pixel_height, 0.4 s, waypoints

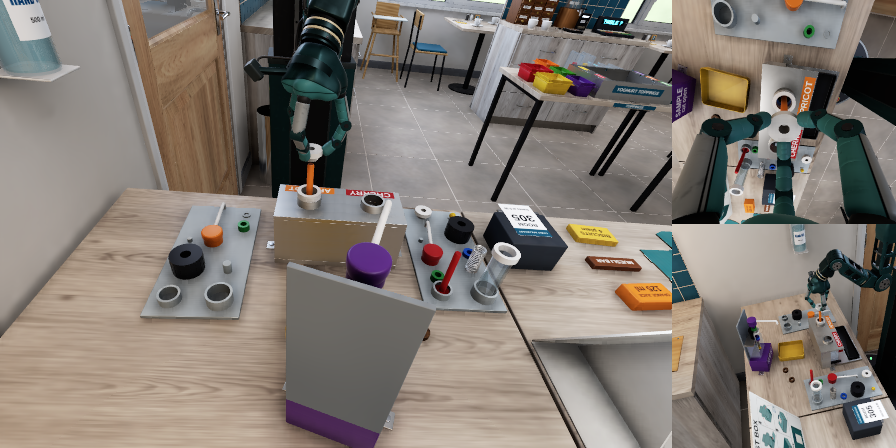R -16 267 540, 0 100 0, 36 0 93, 34, tips 0 -26 152, 23 13 152, -21 12 152. Base. Camera 505, 6 62 78, 100 -10 0

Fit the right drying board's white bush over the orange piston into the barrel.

R311160211500500500485t500517492i479487489m522487488 B500500500
